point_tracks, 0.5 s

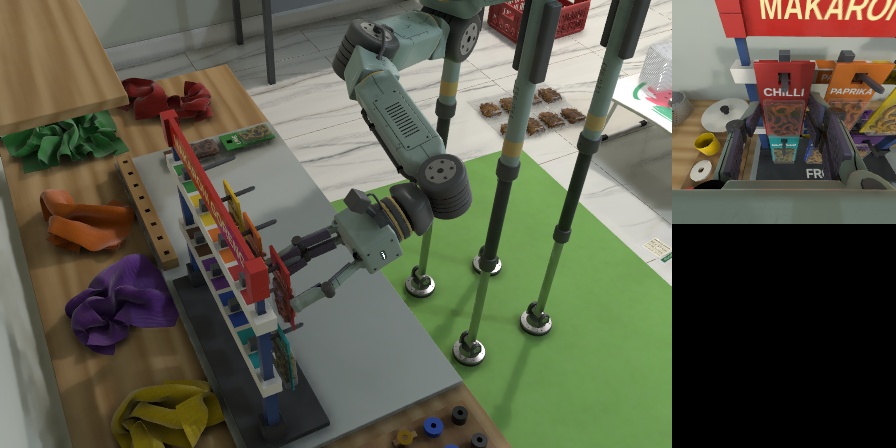R -58 79 952, -85 53 -8, -45 -61 65, 57. Base. Camera 1742, 0 -73 -68
0: (366.9, 234.4, 0.962)
1: (303.7, 301.3, 0.927)
2: (280.4, 263.0, 0.977)
base: (0.000, 0.000, 0.000)

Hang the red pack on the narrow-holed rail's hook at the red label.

0: (361.4, 237.3, 0.961)
1: (300.3, 308.2, 0.921)
2: (272.7, 262.4, 0.981)
